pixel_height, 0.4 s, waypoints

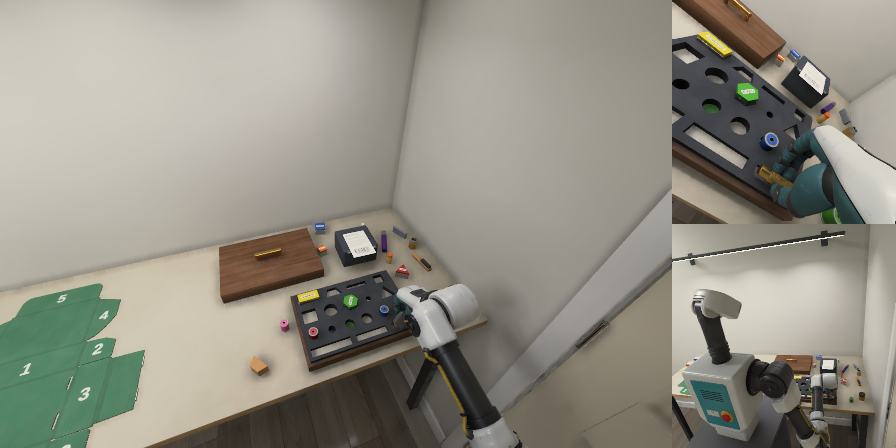R 178 651 402, -1 100 0, -32 0 95, 9, tips 15 35 124, 23 59 125, 6 59 125, -10 43 55, -22 42 51. Base. Camera 706, 0 63 77, 100 0 0

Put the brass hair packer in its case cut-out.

R403318052500500500491t501514496i499492497m500494497r500500500l500500500 B500500500
